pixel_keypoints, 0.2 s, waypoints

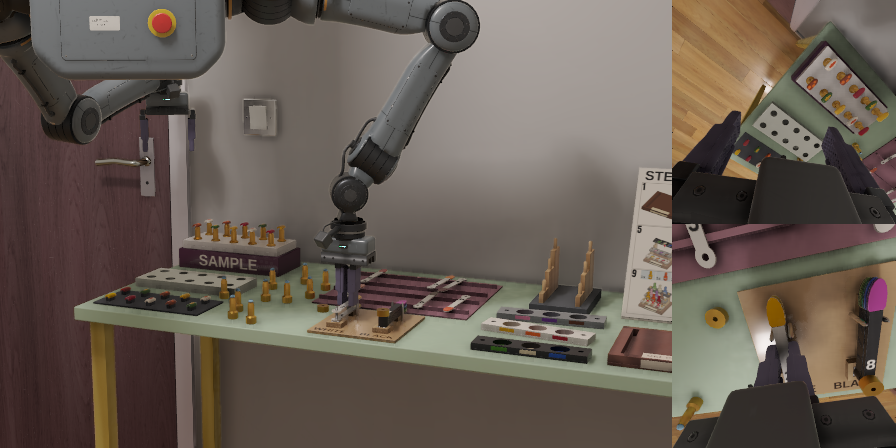R 23 144 2099, -1 98 19, 92 8 -38, 12. L -384 -179 2493, 0 98 19, 99 -2 12, 94. Base. Camera 582, 0 -98 -19

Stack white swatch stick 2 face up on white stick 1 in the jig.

R511528501504617501517620502 B500500500
